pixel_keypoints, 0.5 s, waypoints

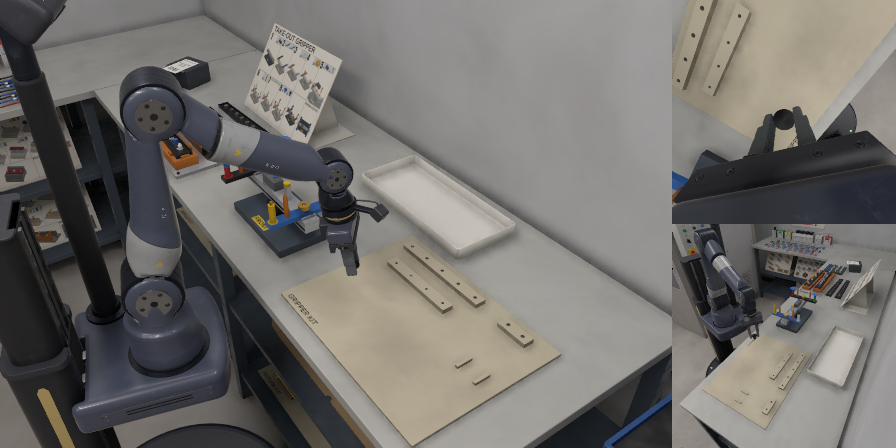R 34 81 1279, 19 80 56, -14 59 -80, 28. Camera 972, -3 -81 -59

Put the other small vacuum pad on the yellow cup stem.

R444399565459466553457474571
